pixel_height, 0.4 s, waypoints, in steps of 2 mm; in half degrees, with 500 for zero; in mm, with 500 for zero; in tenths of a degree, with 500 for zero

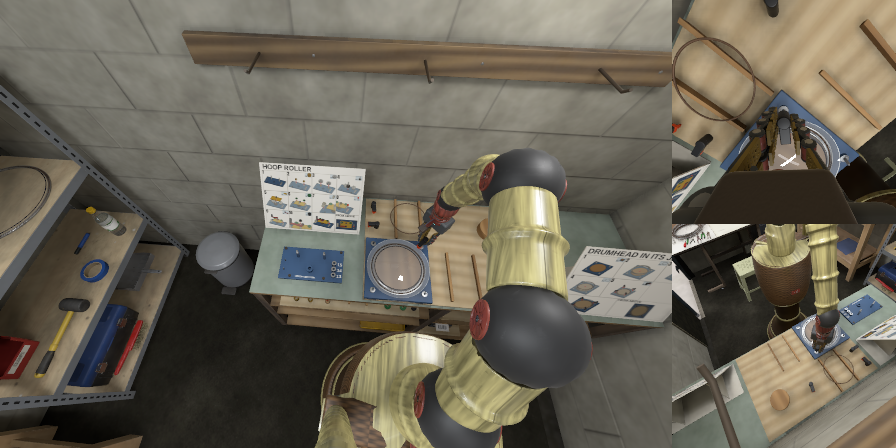R 359 961 487, 1 100 0, 60 -1 -80, 20. Base. Camera 1810, 0 87 50, 100 0 0

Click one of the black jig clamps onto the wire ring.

R425238424500502501491 B500500500
